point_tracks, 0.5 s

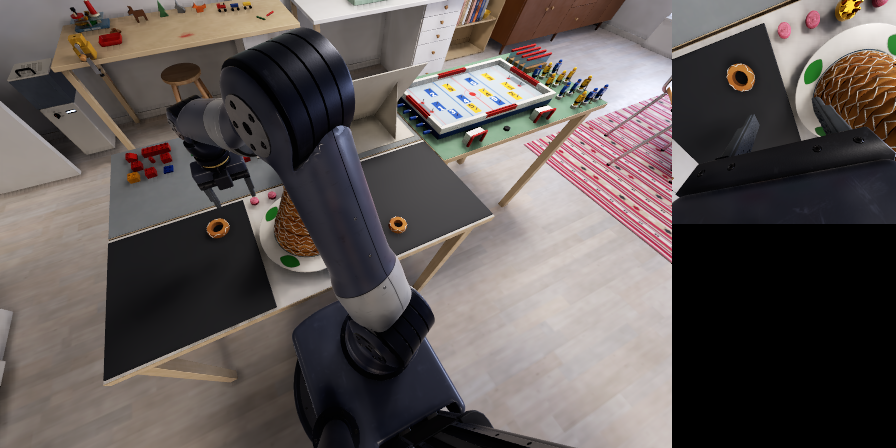R -261 -70 667, 1 55 84, 92 -34 21, 79. Base. Camera 694, 0 -54 -84
0: (215.2, 160.8, 0.567)
1: (214.3, 201.9, 0.657)
2: (252.8, 189.6, 0.678)
base: (0.000, 0.000, 0.000)

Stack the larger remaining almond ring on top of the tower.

0: (199.0, 187.7, 0.645)
1: (199.9, 221.0, 0.735)
2: (234.8, 209.5, 0.756)
